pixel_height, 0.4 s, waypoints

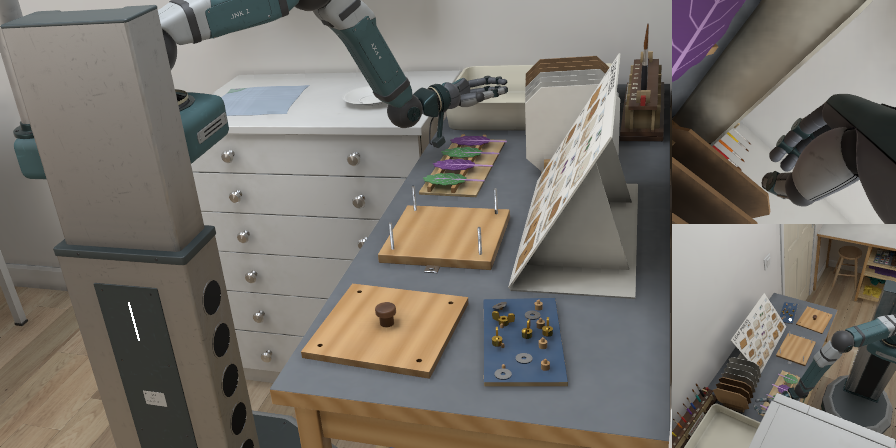R 300 583 1780, 99 -5 -15, 15 0 99, 12, tips 15 33 124, 21 60 125, 4 61 125. Base. Camera 711, -5 44 90, 99 12 0

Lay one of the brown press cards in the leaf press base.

R527087128501505500499t500500500i500500499m500500500 B500500500
